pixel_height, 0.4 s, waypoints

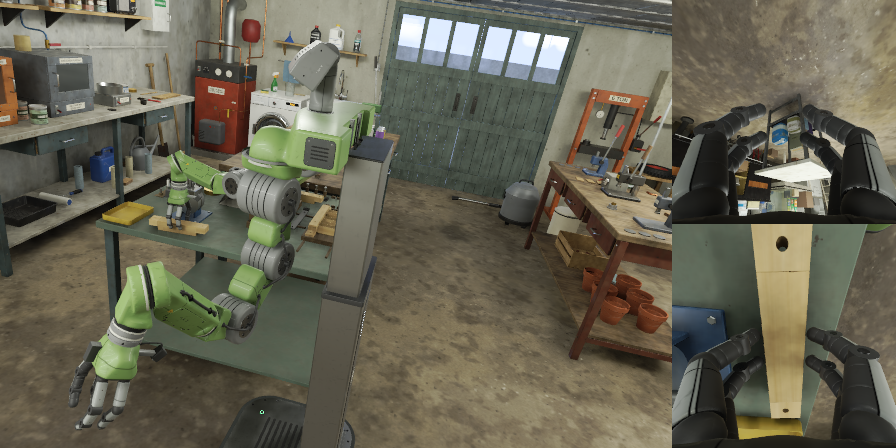R -526 796 1671, 0 100 0, -10 0 -100, 51, tips 18 -34 147, 18 33 146, -18 34 147, -18 -34 146. L -347 674 602, -33 90 -27, 61 -1 -79, 40, tips 19 28 146, 18 -28 146, -18 -28 146, -18 28 146. Base. Camera 833, 6 39 92, 99 -14 0

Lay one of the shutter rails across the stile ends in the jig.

R178223034500500500498t500502500i500498500m500498500r500501500 L088410159500500500499i500501501m500501501r500500500 B500500500
